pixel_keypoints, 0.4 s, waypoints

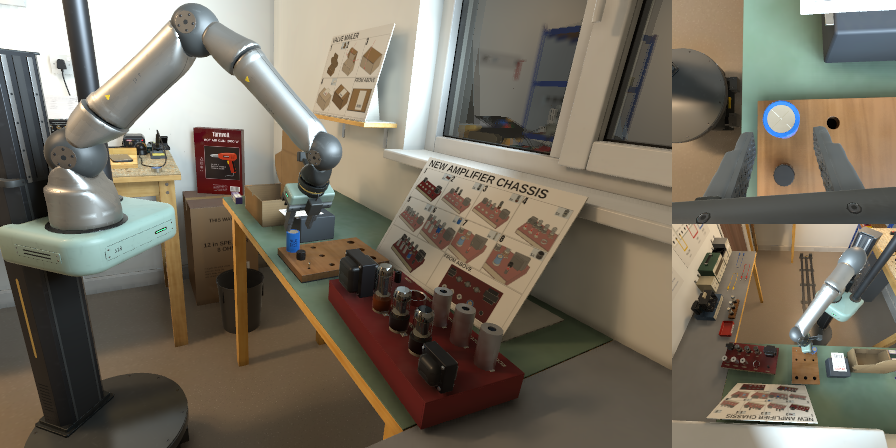R -93 0 927, -30 68 67, 86 -11 50, 47. Base. Camera 411, 6 -94 -33

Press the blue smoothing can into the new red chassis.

R473452507449506507472501508 B500500500
